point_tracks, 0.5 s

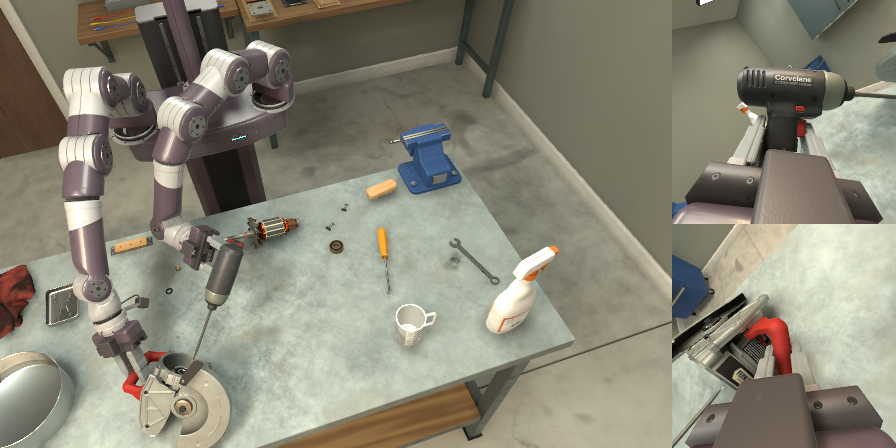R -438 333 1083, 31 91 29, -92 21 32, 22. L -242 94 1118, 80 40 -45, -31 92 26, 51. Base. Camera 2007, -3 -62 -78
0: (113.7, 327.8, 1.048)
1: (145.0, 372.5, 1.076)
2: (129.9, 374.5, 1.090)
10: (193.7, 242.3, 1.171)
11: (225.1, 277.8, 1.127)
12: (233.0, 250.1, 1.109)
base: (0.000, 0.000, 0.000)

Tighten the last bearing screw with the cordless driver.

0: (113.7, 327.6, 1.048)
1: (141.1, 372.8, 1.080)
2: (133.9, 373.8, 1.087)
10: (193.6, 241.9, 1.171)
11: (225.4, 275.7, 1.124)
12: (232.3, 251.2, 1.109)
